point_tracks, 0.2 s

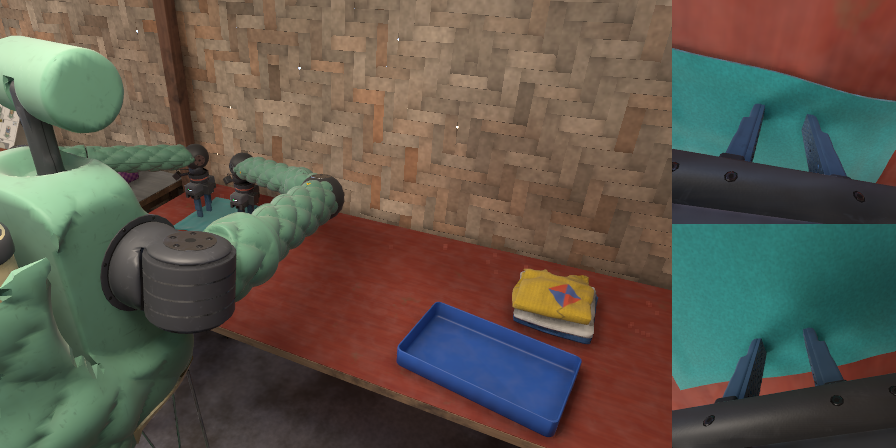R -312 -11 1748, -3 86 50, 42 -45 79, 40. L -477 -48 1813, 2 88 48, 42 -44 79, 40. Base. Camera 1644, 0 -87 -49
0: (243.7, 188.9, 1.688)
1: (241.0, 223.6, 1.725)
2: (250.6, 216.0, 1.772)
10: (198.6, 179.4, 1.755)
11: (208.7, 206.3, 1.837)
12: (198.3, 213.3, 1.789)
base: (0.000, 0.000, 0.000)

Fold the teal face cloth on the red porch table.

0: (243.7, 189.7, 1.690)
1: (241.1, 224.4, 1.726)
2: (250.7, 216.8, 1.773)
10: (198.9, 180.3, 1.757)
11: (208.9, 207.2, 1.839)
12: (198.5, 214.2, 1.791)
